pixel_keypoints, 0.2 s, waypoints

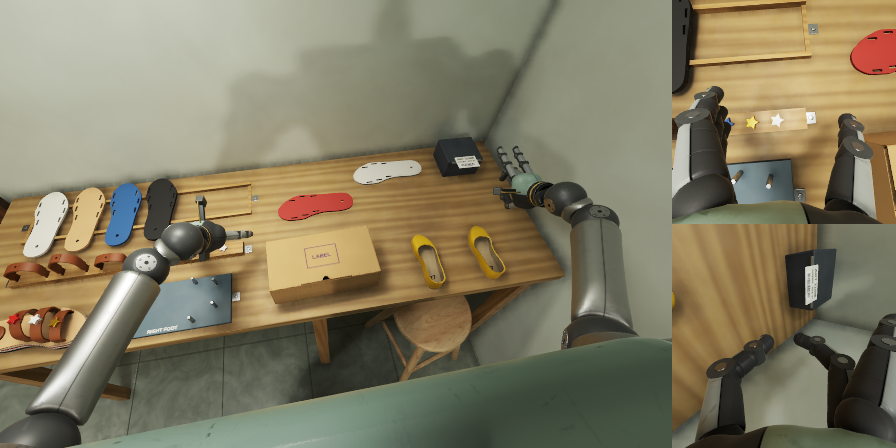R 479 -109 915, -6 -24 97, -5 -97 -25, 22, tips 0 -21 145, 23 102 130, 0 19 147, -23 100 131. L -313 27 860, -5 -3 100, 100 0 5, 126, tips 0 76 145, 23 -74 147, 0 -74 147, -23 -74 146. Base. Head -10 56. Camera 1630, 0 -56 -83

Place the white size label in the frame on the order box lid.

R694450503666454504668428501t500500500i500501499m500500500r500503497 L368518500411514500356513500t500500500i500500500m500500500r500500500
